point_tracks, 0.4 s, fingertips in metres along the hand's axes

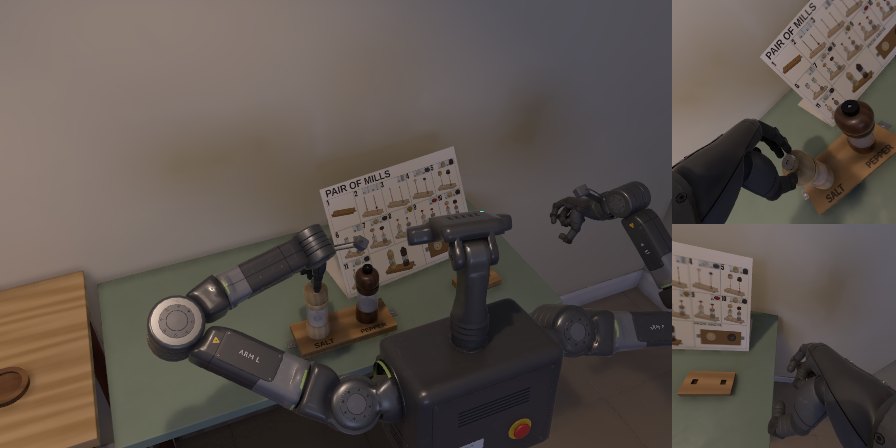R 556 20 1528, -37 74 56, -6 -62 78, 29, tips 16 17 107, 16 77 107, 6 43 74, -10 40 66, -21 40 59. L -48 130 1381, 2 78 63, 21 61 -76, 29, tips 15 -25 124, 24 -69 126, 6 -69 126, -10 -40 66, -22 -39 60. Base. Camera 1164, -2 -78 -63
0: (583.3, 194.7, 1.460)
1: (557.9, 237.1, 1.509)
2: (551.3, 224.9, 1.547)
3 thumb: (0.016, 0.017, 0.107)
4 index: (0.016, 0.077, 0.107)
5 middle: (0.006, 0.043, 0.074)
6 ring: (-0.010, 0.040, 0.066)
7 little: (-0.021, 0.040, 0.059)
10: (312.0, 239.8, 1.306)
11: (316.1, 287.1, 1.363)
12: (312.2, 272.4, 1.400)
13 thumb: (0.015, -0.025, 0.124)
14 index: (0.024, -0.069, 0.126)
15 middle: (0.006, -0.069, 0.126)
16 ring: (-0.010, -0.040, 0.066)
17 little: (-0.022, -0.039, 0.060)
base: (0.000, 0.000, 0.000)

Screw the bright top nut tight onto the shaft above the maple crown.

0: (583.2, 194.7, 1.460)
1: (557.9, 237.1, 1.509)
2: (551.3, 224.9, 1.547)
3 thumb: (0.016, 0.016, 0.107)
5 middle: (0.006, 0.043, 0.073)
10: (312.4, 240.3, 1.308)
11: (316.4, 287.5, 1.365)
12: (312.6, 272.9, 1.402)
